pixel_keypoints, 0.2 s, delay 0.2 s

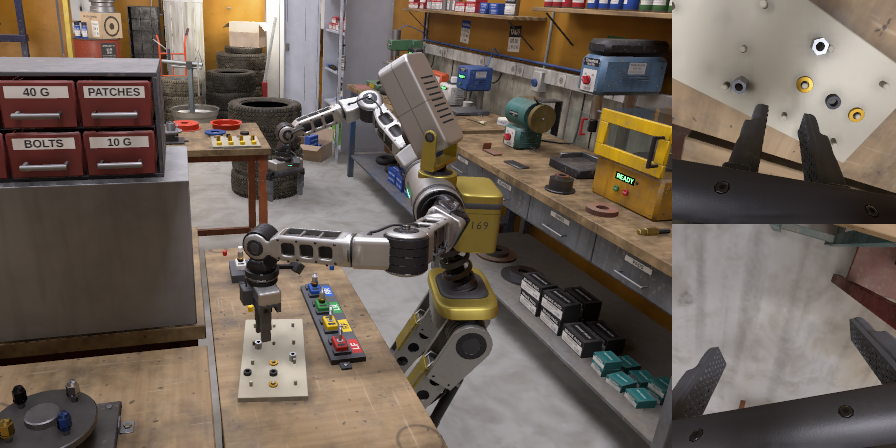R -169 -99 1958, -4 93 36, -76 21 -62, 110. L -156 229 1248, -3 93 37, 39 35 -85, 29. Base. Camera 757, 4 -93 -36

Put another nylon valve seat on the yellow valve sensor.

R449403500 L411618469417702471406685468 B500500500
